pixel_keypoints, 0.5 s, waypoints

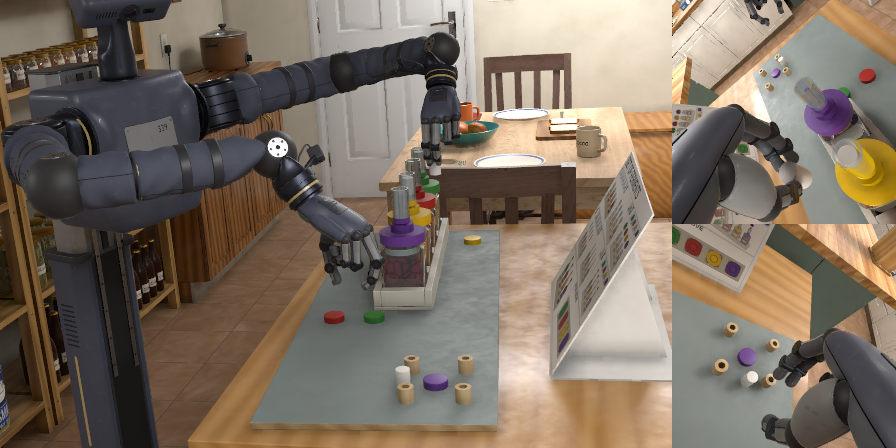R 24 81 1451, 9 95 30, 90 5 -44, 36, tips 15 21 125, 23 72 126, 6 73 125, -10 40 66, -21 39 60. L 193 -131 1864, 9 96 27, 20 -28 94, 14, tips 15 -31 124, 24 -61 125, 7 -61 125, -10 -42 56, -22 -42 51. Base. Camera 669, -8 -96 -28

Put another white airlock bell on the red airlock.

R556568501544679494580678504t500500500m500500501r500500500l499500500 L571277559576362554573365562t501487496i499507498m500506498r500500500l500500500 B500500500
